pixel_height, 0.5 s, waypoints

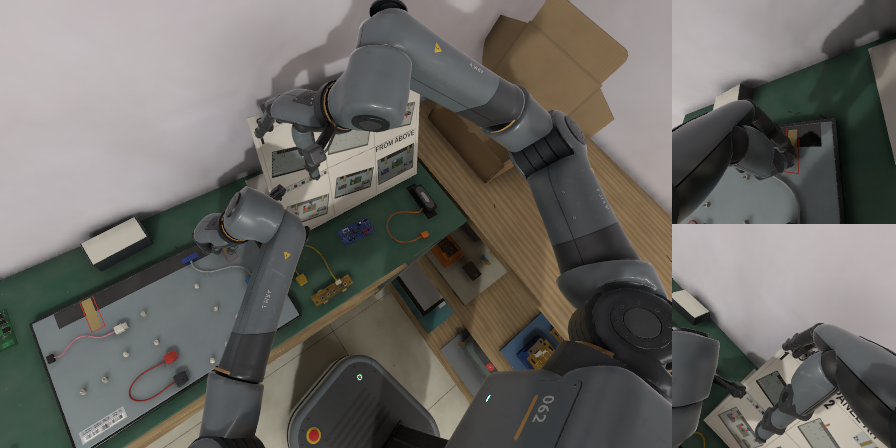R 5 458 352, 0 100 0, -74 0 68, 96, tips 17 -13 122, 29 106 124, 6 107 125, -18 107 121. L -106 700 263, 13 98 -18, 91 -19 -36, 0, tips 17 -41 123, 24 -51 125, 6 -44 65, -13 -42 58. Base. Camera 733, 16 89 43, 98 -18 0

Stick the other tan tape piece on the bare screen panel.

R288149274 L226246033500498500500t502496499i499507497m500500500r500499500
